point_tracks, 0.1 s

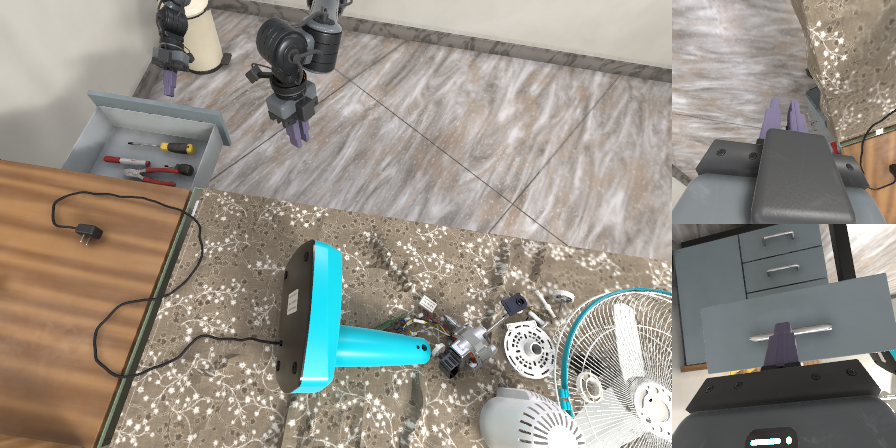R -535 -423 1042, -15 97 18, 99 15 1, 0. L -82 -194 732, 5 52 85, -66 66 -37, 14. Base. Camera 1476, 7 -41 -91
0: (170.5, 51.5, 1.020)
1: (165.2, 90.9, 1.042)
2: (171.4, 91.8, 1.042)
10: (289.8, 90.6, 0.630)
11: (293.3, 141.2, 0.726)
12: (303.9, 132.8, 0.738)
base: (0.000, 0.000, 0.000)

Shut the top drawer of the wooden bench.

0: (170.2, 51.9, 1.019)
1: (164.9, 91.4, 1.041)
2: (171.1, 92.3, 1.041)
10: (289.8, 90.6, 0.630)
11: (293.3, 141.2, 0.725)
12: (303.8, 132.8, 0.738)
